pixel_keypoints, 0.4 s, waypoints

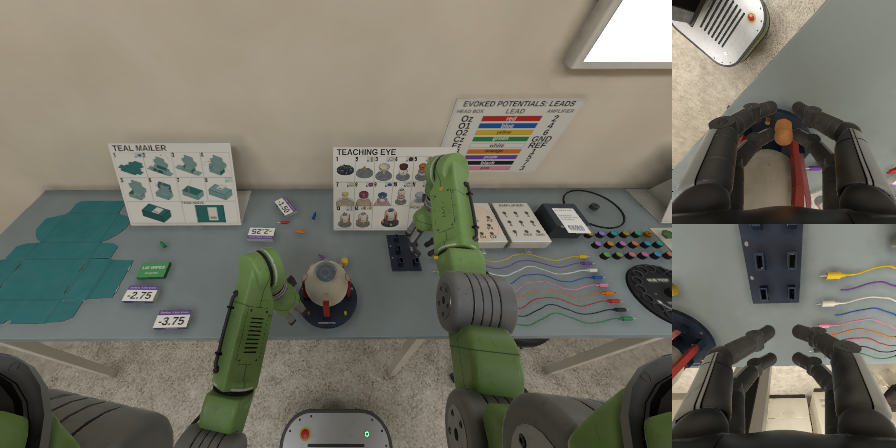R 254 70 770, 0 75 66, 100 -1 0, 18, tips 19 -17 147, 18 17 147, -18 17 146, -18 -17 146. L -127 233 726, 8 57 82, -71 -54 45, 15, tips 18 16 146, 18 -16 147, -18 -17 147, -18 17 147. Base. Head 0 50. Camera 783, 0 -64 -77

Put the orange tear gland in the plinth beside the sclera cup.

R595487501i500500500m500500500r500499500 L454609512459622512469638507t500500500i500500500m500518493r500482493 B500500500 E499500
